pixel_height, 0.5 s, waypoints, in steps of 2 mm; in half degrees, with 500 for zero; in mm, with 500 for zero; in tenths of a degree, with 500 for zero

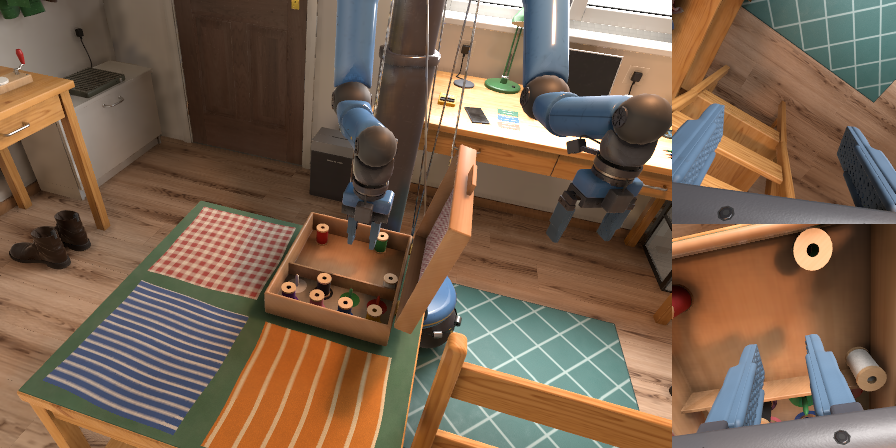R 103 597 713, 0 100 0, 96 0 -28, 36. L 487 470 618, 0 100 0, 99 0 13, 94. Base. Camera 1465, 5 62 79, 100 -8 0

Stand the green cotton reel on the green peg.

R383223434500500500500 L579231498
